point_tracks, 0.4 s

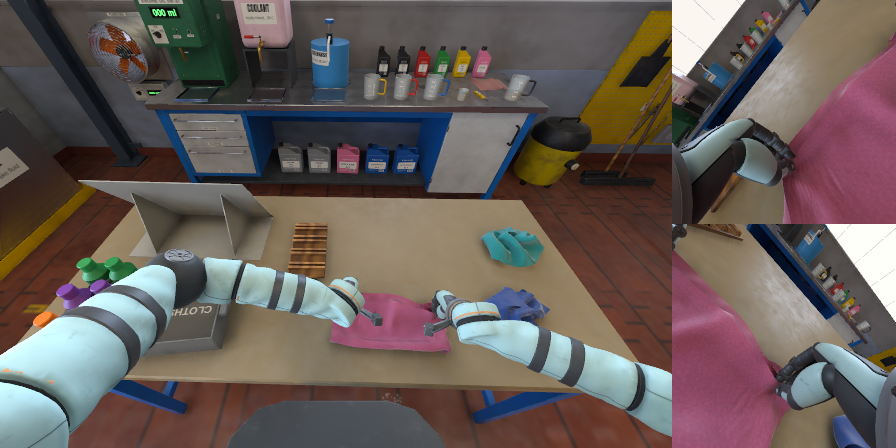R 261 234 662, 0 69 72, 12 -72 69, 0, tips 9 40 101, 17 45 104, 1 48 104. L 37 206 688, 0 69 72, -16 72 -68, 0, tips 11 -39 102, 18 -47 104, 2 -47 104. Base. Head 0 45. Camera 1505, 0 -69 -72
0: (450.5, 289.9, 0.575)
1: (436.0, 316.9, 0.655)
2: (434.9, 309.5, 0.669)
3: (0.009, 0.040, 0.101)
4: (0.017, 0.045, 0.104)
5: (0.001, 0.048, 0.104)
10: (350.8, 275.5, 0.601)
11: (348.2, 302.9, 0.682)
12: (349.1, 296.1, 0.695)
13: (0.011, -0.039, 0.102)
14: (0.018, -0.047, 0.104)
15: (0.002, -0.047, 0.104)
base: (0.000, 0.000, 0.000)
head: (0.002, 0.785)

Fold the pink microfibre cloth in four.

0: (458.6, 277.8, 0.545)
1: (442.5, 307.8, 0.624)
2: (441.2, 300.3, 0.638)
3: (0.017, 0.066, 0.084)
4: (0.016, 0.024, 0.093)
5: (0.004, 0.037, 0.099)
10: (349.2, 266.9, 0.565)
11: (347.1, 297.0, 0.645)
12: (347.8, 289.8, 0.659)
13: (0.017, -0.066, 0.084)
14: (0.016, -0.025, 0.093)
15: (0.004, -0.036, 0.099)
